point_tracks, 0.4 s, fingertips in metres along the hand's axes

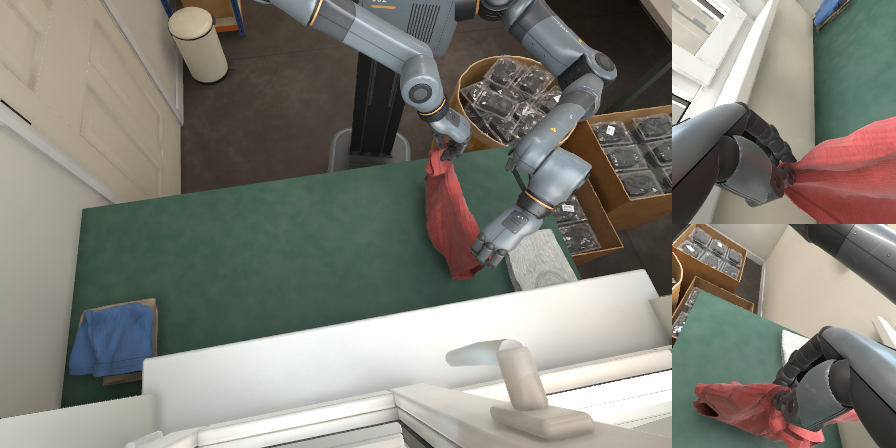R 264 -190 844, -2 40 92, 97 23 -8, 0, tips 17 44 121, 24 56 124, 6 54 124, -13 51 121. L 330 63 761, 3 58 81, 79 -51 34, 0, tips 18 -44 121, 25 -58 124, 6 -56 124, -13 -52 121. Base. Camera 974, 1 -38 -93
0: (459.6, 111.8, 0.734)
1: (438.2, 145.1, 0.845)
2: (446.3, 146.8, 0.843)
3 thumb: (0.017, 0.044, 0.121)
4 index: (0.024, 0.056, 0.124)
5 middle: (0.006, 0.054, 0.124)
6 ring: (-0.013, 0.051, 0.121)
10: (503.4, 219.3, 0.664)
11: (486.5, 248.9, 0.765)
12: (480.7, 253.7, 0.758)
13 thumb: (0.018, -0.044, 0.121)
14 index: (0.025, -0.058, 0.124)
15 middle: (0.006, -0.056, 0.124)
16 ring: (-0.013, -0.052, 0.121)
base: (0.000, 0.000, 0.000)

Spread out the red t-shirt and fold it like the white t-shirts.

0: (479.8, 95.7, 0.702)
1: (455.4, 133.4, 0.811)
2: (463.9, 135.4, 0.809)
3 thumb: (0.022, 0.071, 0.106)
4 index: (0.022, 0.037, 0.116)
5 middle: (0.006, 0.046, 0.119)
10: (524.8, 206.7, 0.636)
11: (505.4, 241.2, 0.733)
12: (499.8, 246.3, 0.726)
13 thumb: (0.022, -0.071, 0.106)
14 index: (0.023, -0.038, 0.115)
15 middle: (0.006, -0.047, 0.119)
